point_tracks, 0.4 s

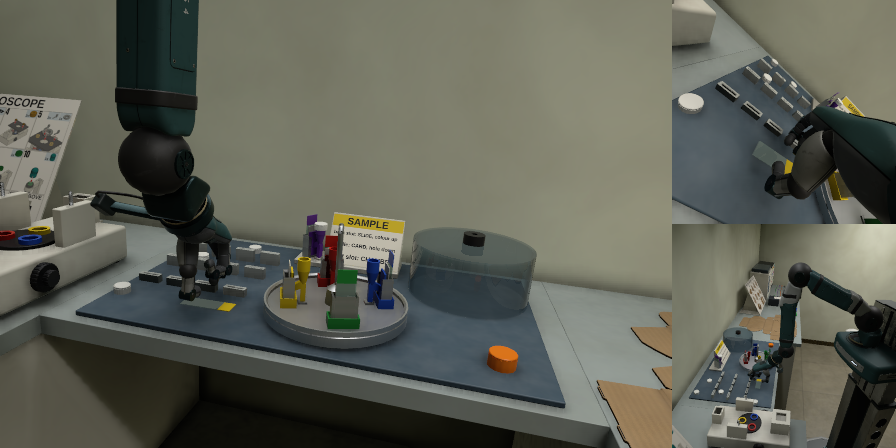R -186 99 692, -6 96 28, 32 -25 92, 18, tips 17 24 107, 17 70 108, 7 44 72. Base. Camera 313, 7 -96 -26
0: (203.8, 211.2, 0.659)
1: (197.4, 297.1, 0.675)
2: (212.3, 287.2, 0.709)
3: (0.017, 0.024, 0.107)
4: (0.017, 0.070, 0.108)
5: (0.007, 0.044, 0.072)
base: (0.000, 0.000, 0.000)

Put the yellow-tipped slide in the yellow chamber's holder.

0: (203.4, 213.4, 0.660)
1: (196.6, 299.4, 0.675)
2: (212.2, 288.9, 0.711)
3: (0.017, 0.023, 0.107)
4: (0.017, 0.071, 0.108)
5: (0.007, 0.043, 0.074)
